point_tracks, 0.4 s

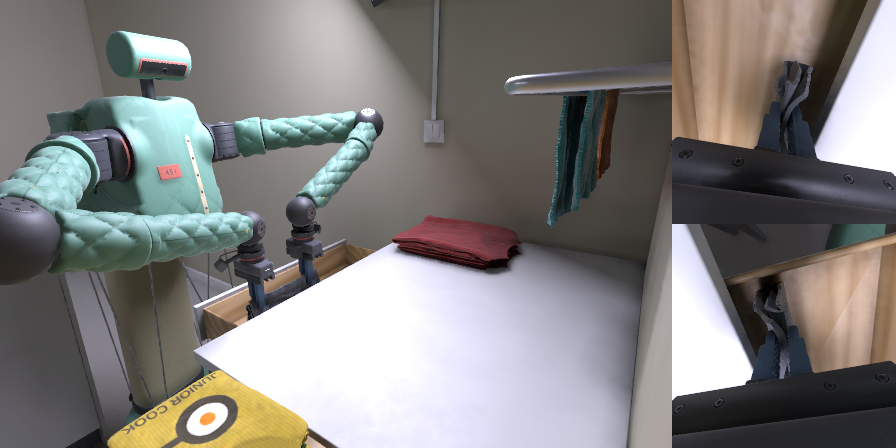R -210 211 1010, 7 96 27, -77 -13 63, 11. L -90 164 1148, 6 96 27, 77 13 -63, 10. Base. Camera 1285, -4 -96 -29
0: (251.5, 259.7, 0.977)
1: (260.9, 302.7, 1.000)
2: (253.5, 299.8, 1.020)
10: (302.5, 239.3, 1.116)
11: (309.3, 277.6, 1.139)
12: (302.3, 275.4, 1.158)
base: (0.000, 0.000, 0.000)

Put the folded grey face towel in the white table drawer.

0: (244.9, 268.1, 1.008)
1: (254.2, 309.7, 1.030)
2: (248.2, 307.4, 1.047)
10: (295.1, 247.1, 1.147)
11: (302.2, 284.2, 1.169)
12: (296.5, 282.5, 1.186)
